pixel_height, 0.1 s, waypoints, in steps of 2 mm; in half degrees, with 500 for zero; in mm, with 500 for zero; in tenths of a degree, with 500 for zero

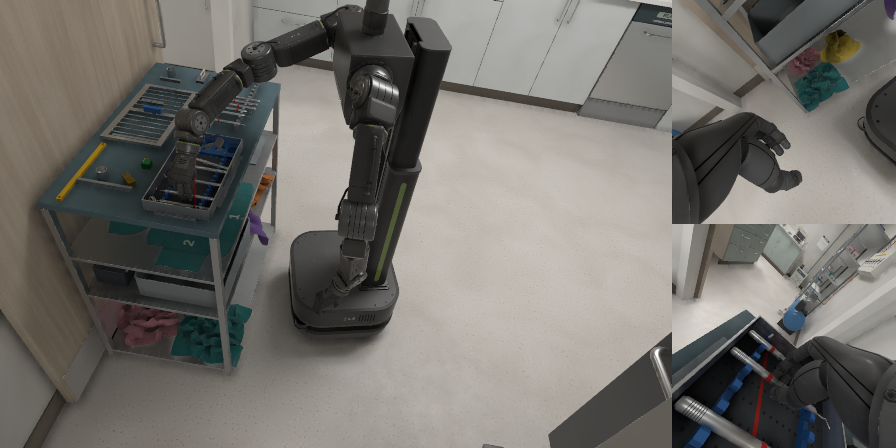R -311 932 973, -1 100 -5, -16 -5 -99, 8, tips 12 28 105, 21 48 106, 6 49 106, -8 34 51, -18 33 47. L 122 1273 858, 25 97 3, 96 -26 12, 30, tips 13 -18 105, 18 -61 105, 3 -60 105, -10 -61 102, -23 -62 92. Base. Camera 1807, 8 72 69, 99 -11 0

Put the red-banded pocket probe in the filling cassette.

R188193438500500500506t500497500i500502499m500502499r500500500l500500500 L328306267500500500499t500500499i500501500m500500499r500500500l500500500 B500500500
